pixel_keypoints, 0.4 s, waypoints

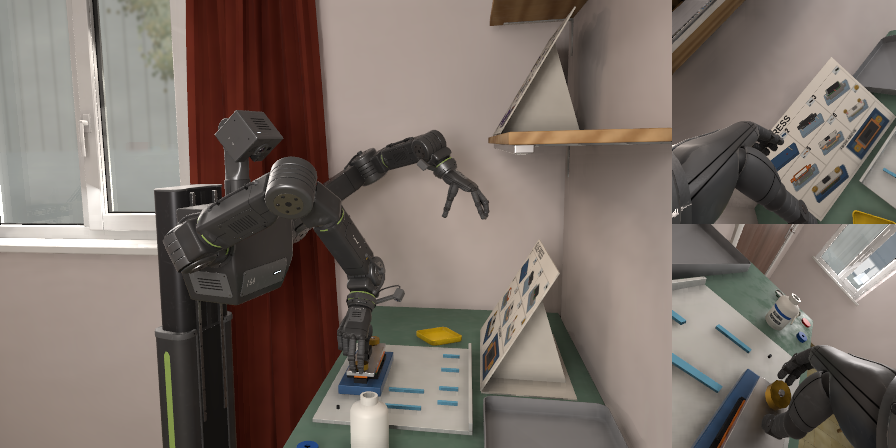R 53 295 1242, 2 99 13, -30 13 -94, 44, tips 12 11 104, 20 67 105, 5 68 105, -8 33 55, -19 33 49. L 327 -24 1501, 2 99 13, -89 -4 45, 81, tips 13 10 103, 18 -89 104, 3 -90 105, -11 -90 102, -24 -88 86. Base. Camera 527, -2 -99 -13

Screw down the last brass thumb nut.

R523624500524697504524715496t500500500i500501500m501501500r500500500l501500501 L626415500 B500500500
